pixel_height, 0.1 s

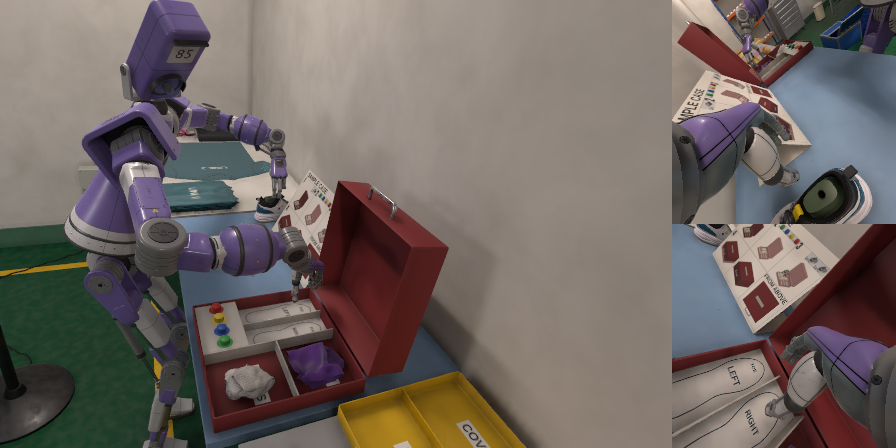R -18 687 968, -1 100 0, 51 1 86, 70, tips 15 4 125, 23 89 126, 6 90 126, -10 40 66. L -183 657 1591, 0 100 0, -27 0 96, 46, tips 15 -16 125, 23 -78 126, 6 -77 125, -10 -40 66. Base. Camera 806, 4 44 90, 99 -10 0

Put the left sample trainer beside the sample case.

R304290118500500500501t500500500i500500500r500500501 L277187152500488500501t500500500i500499500m500499500r500500500 B500500500
